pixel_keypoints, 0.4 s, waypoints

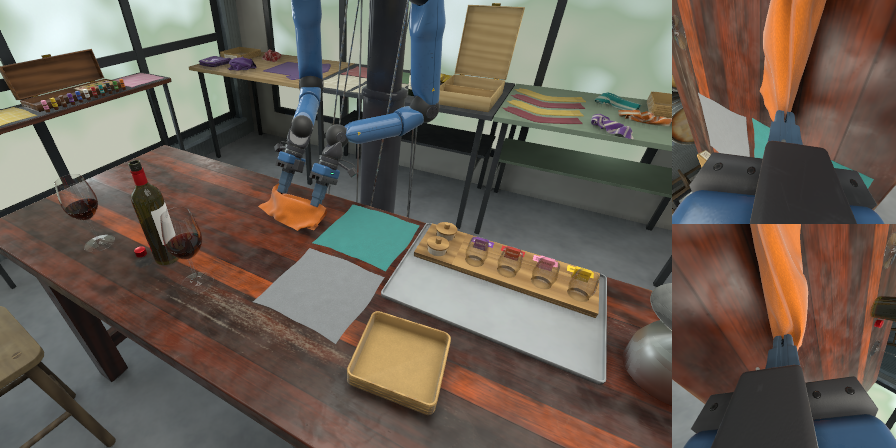R -185 -120 1302, -31 94 15, -51 -3 -86, 2. L -65 -69 1228, -31 94 15, 51 4 86, 2. Base. Camera 724, -1 -81 -59

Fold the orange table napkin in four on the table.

R462401526453451522448448515 L497419528486470524481469517 B501500500
